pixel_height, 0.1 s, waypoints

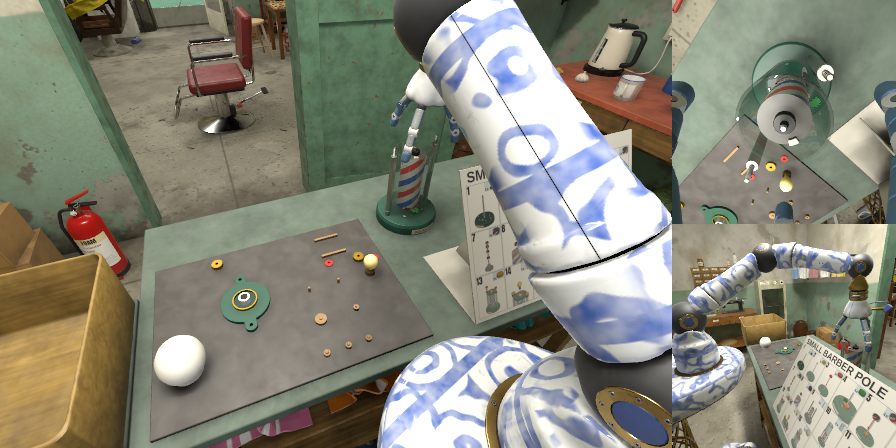R 178 357 689, -4 100 8, 55 9 -83, 142, tips 0 -82 147, 71 41 147, -71 41 147. Base. Camera 589, -1 66 75, 100 1 0

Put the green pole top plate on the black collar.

R417128253499490500494t500509500i492496500m508496500 B500500500
